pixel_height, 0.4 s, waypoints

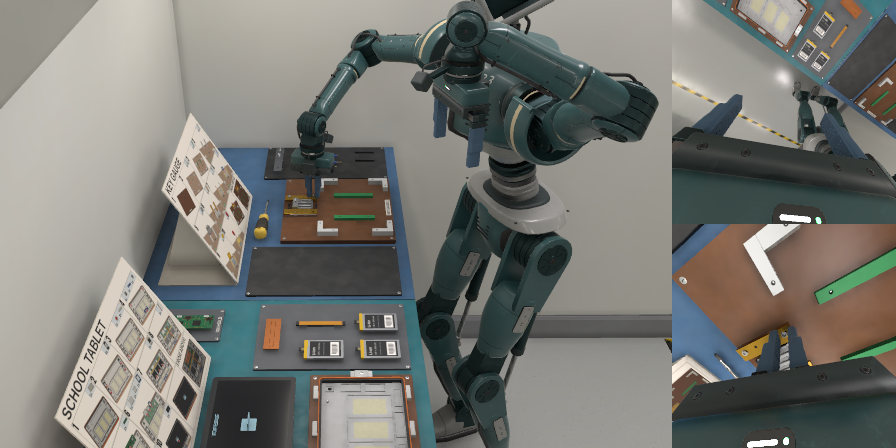R -67 1075 1884, 0 100 0, 96 0 -27, 12. L 202 588 1192, 0 100 0, -34 0 94, 110. Base. Camera 1109, 0 53 85, 100 0 0

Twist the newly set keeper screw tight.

R312191034500442500500 L455144521 B500500500
